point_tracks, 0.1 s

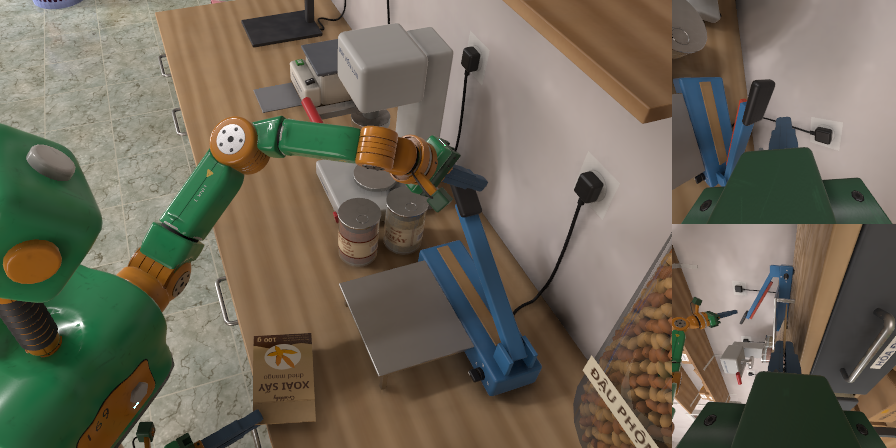R -129 311 942, 83 -40 39, -1 69 73, 2. L 228 -66 952, 75 16 64, 52 -74 -43, 0. Camera 930, 0 -69 -73
0: (183.3, 460.3, 0.896)
1: (253.1, 415.7, 0.934)
2: (254.3, 421.8, 0.950)
10: (427.8, 165.3, 0.876)
11: (480.7, 177.0, 0.948)
12: (472.9, 186.6, 0.956)

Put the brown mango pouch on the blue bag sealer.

0: (186.9, 455.1, 0.887)
1: (257.3, 410.6, 0.926)
2: (258.3, 416.4, 0.941)
10: (428.2, 165.4, 0.876)
11: (481.1, 177.2, 0.948)
12: (473.2, 186.9, 0.957)
